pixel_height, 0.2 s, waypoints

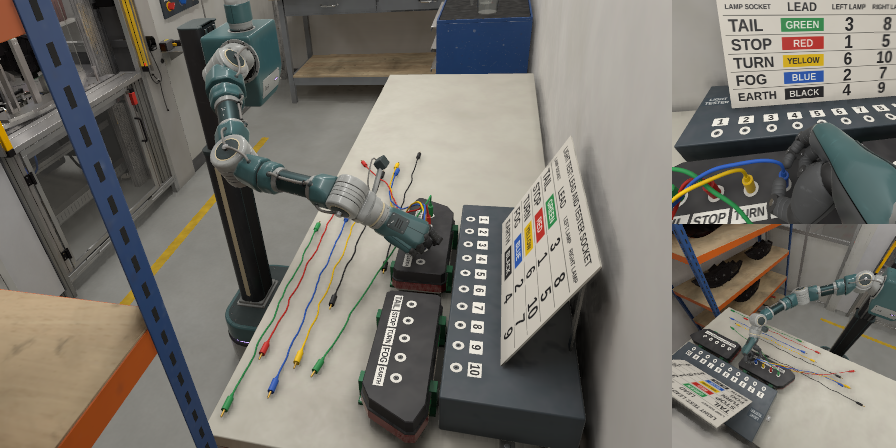R 131 697 950, 38 81 45, 77 -1 -64, 7, tips 20 30 107, 19 59 108, 7 45 62, -10 42 56, -22 42 51. Base. Camera 788, -5 55 83, 100 10 0

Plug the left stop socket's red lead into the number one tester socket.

R420236110500500501505t498498499i499507500m500498507r500499504l500499503 B500499500
